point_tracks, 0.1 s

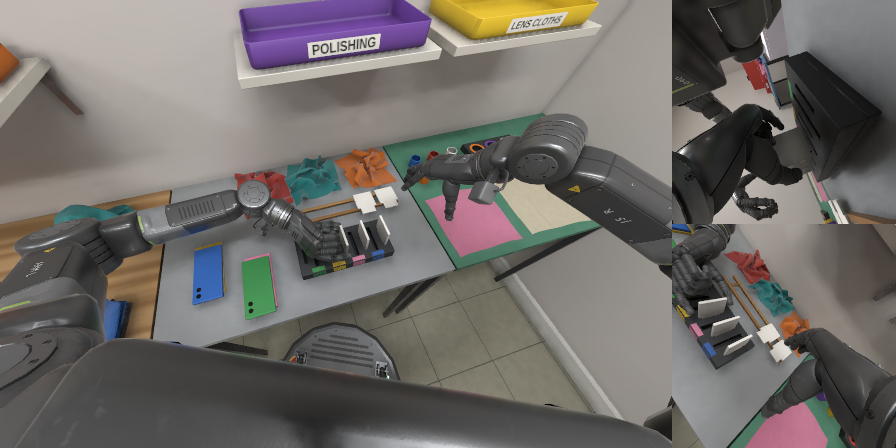R 205 -54 505, 1 53 85, -66 -63 40, 96, tips 15 -12 123, 21 106 124, 4 106 125, -13 107 122, -28 104 102. L 13 40 553, 87 0 49, -28 -82 49, 48, tips 15 -4 125, 15 -89 126, 6 -44 74, -10 -40 66, -22 -40 60. Base. Head 8 54. Camera 555, -1 -53 -85
0: (448.0, 157.7, 0.404)
1: (448.3, 214.8, 0.482)
2: (405.6, 184.6, 0.529)
3: (0.015, -0.012, 0.123)
4: (0.021, 0.106, 0.124)
5: (0.004, 0.106, 0.125)
6: (-0.013, 0.107, 0.122)
7: (-0.028, 0.104, 0.102)
10: (293.5, 241.3, 0.494)
11: (336.4, 227.8, 0.570)
12: (344.4, 251.4, 0.536)
13: (0.015, -0.004, 0.125)
14: (0.015, -0.089, 0.126)
15: (0.006, -0.044, 0.074)
16: (-0.010, -0.040, 0.066)
17: (-0.022, -0.040, 0.060)
base: (0.000, 0.000, 0.000)
head: (0.139, 0.943)

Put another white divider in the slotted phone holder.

10: (290.2, 238.2, 0.480)
11: (334.9, 225.6, 0.555)
12: (342.4, 247.8, 0.524)
13: (0.015, -0.007, 0.125)
14: (0.015, -0.086, 0.126)
17: (-0.022, -0.040, 0.059)
head: (0.139, 0.942)
